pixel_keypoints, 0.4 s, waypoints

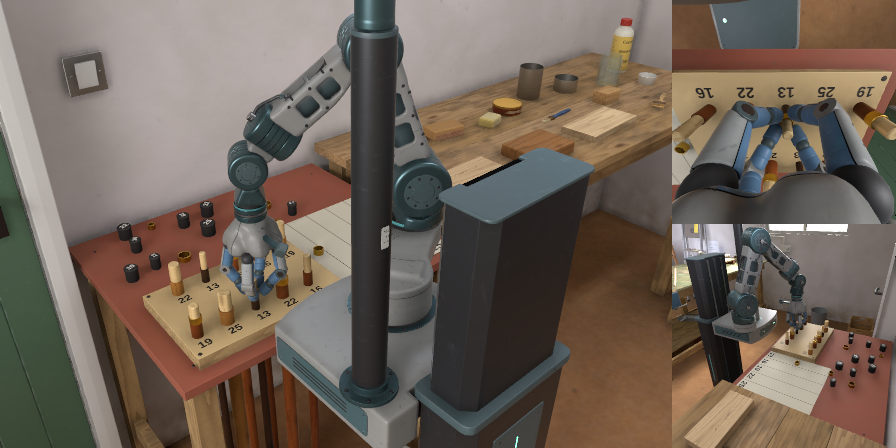R -155 122 1256, -1 86 51, -99 -7 10, 17, tips 0 -15 157, 20 0 157, 0 21 157, -16 0 157. Base. Camera 827, -2 -86 -51

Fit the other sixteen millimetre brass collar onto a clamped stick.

R415469486431553486406550487t500490500i505500500m500503500r491500500 B500500500
